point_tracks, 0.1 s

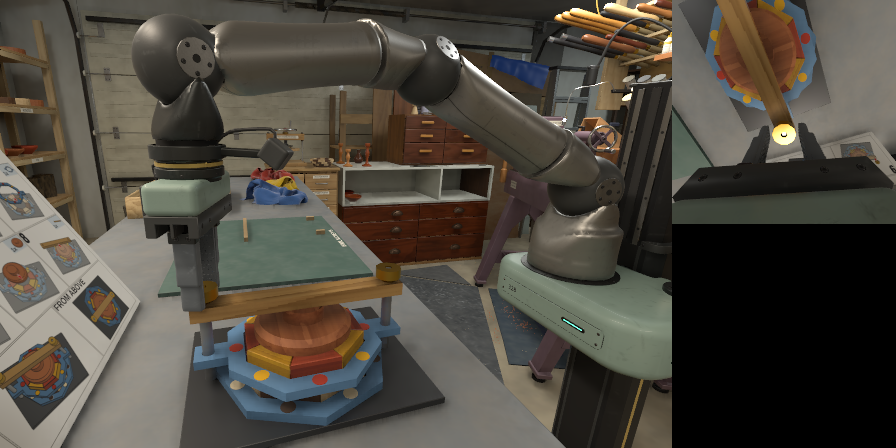R -145 69 379, -1 96 27, 3 27 -96, 40. Base. Camera 293, 1 -96 -27
0: (190.2, 175.6, 0.347)
1: (209.6, 275.5, 0.408)
2: (190.5, 300.3, 0.350)
base: (0.000, 0.000, 0.000)

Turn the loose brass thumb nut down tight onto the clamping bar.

0: (190.3, 175.7, 0.348)
1: (207.3, 278.5, 0.401)
2: (193.6, 296.3, 0.359)
